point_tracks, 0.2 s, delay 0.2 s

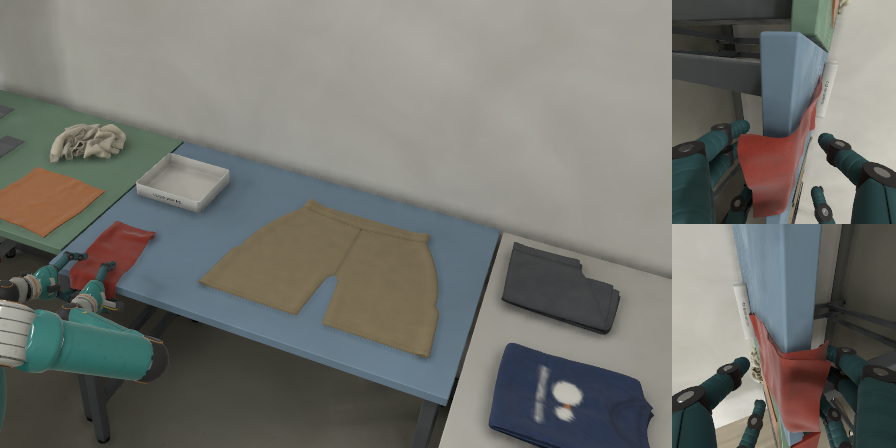R -591 152 1871, 8 -29 95, -19 93 30, 74, tips 0 -46 145, 12 45 147, -12 45 146. L -678 130 1900, 48 -17 86, 20 -94 -29, 74, tips 0 46 146, 12 -45 146, -12 -45 147. Base. Camera 2093, 9 -80 -60
0: (90.2, 299.0, 1.757)
1: (110.7, 264.5, 1.857)
2: (107.3, 297.3, 1.885)
3: (0.000, -0.046, 0.145)
4: (0.012, 0.045, 0.147)
5: (-0.012, 0.045, 0.146)
10: (42.1, 282.9, 1.797)
11: (81.4, 255.6, 1.887)
12: (78.1, 288.1, 1.914)
13: (0.000, 0.046, 0.146)
14: (0.012, -0.045, 0.146)
15: (-0.012, -0.045, 0.147)
base: (0.000, 0.000, 0.000)

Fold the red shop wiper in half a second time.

0: (86.0, 298.8, 1.737)
1: (107.0, 263.9, 1.837)
2: (103.6, 297.2, 1.865)
3: (0.000, -0.047, 0.145)
10: (37.7, 282.5, 1.777)
11: (77.3, 254.7, 1.867)
12: (74.2, 287.7, 1.895)
13: (0.000, 0.047, 0.146)
